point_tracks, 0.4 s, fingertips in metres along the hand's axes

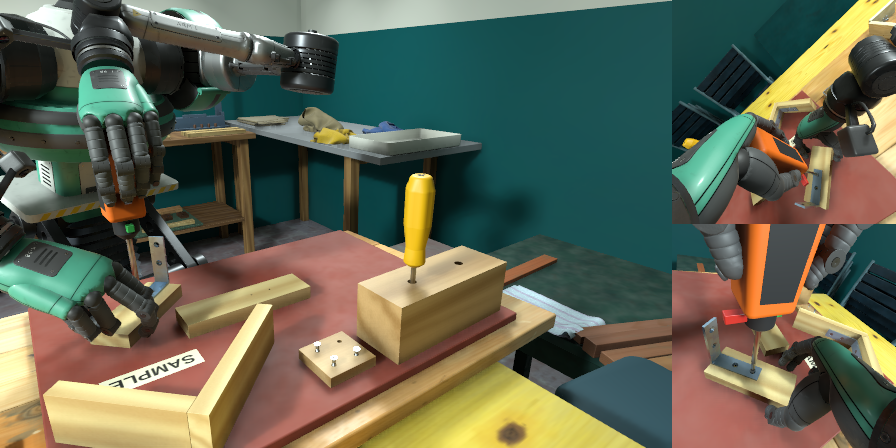R -256 115 514, 13 76 64, 98 -3 -17, 58, tips 15 10 124, 24 83 126, 7 83 125, -10 40 66, -22 39 59. L -258 -42 506, -1 95 32, -49 -28 82, 35, tips 19 -24 124, 21 -75 125, 3 -73 125, -13 -71 121, -28 -71 109. Base. Camera 312, 0 -94 -33
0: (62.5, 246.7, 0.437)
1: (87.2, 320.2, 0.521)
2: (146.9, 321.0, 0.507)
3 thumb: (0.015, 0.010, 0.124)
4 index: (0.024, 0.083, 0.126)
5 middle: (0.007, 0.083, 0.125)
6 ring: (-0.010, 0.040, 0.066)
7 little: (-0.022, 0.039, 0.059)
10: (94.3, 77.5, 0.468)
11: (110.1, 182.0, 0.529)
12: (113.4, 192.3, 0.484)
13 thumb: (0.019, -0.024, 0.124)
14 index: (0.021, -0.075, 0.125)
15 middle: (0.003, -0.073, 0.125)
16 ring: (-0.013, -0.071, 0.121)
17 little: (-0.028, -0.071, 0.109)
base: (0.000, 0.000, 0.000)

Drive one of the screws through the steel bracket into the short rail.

0: (62.6, 248.1, 0.436)
1: (87.3, 321.4, 0.520)
2: (147.3, 322.4, 0.506)
5 middle: (0.006, 0.084, 0.125)
7 little: (-0.021, 0.039, 0.059)
10: (98.6, 92.8, 0.473)
11: (113.6, 195.6, 0.529)
12: (116.0, 204.2, 0.496)
13 thumb: (0.020, -0.067, 0.104)
14 index: (0.021, -0.053, 0.119)
15 middle: (0.004, -0.058, 0.120)
16 ring: (-0.012, -0.068, 0.120)
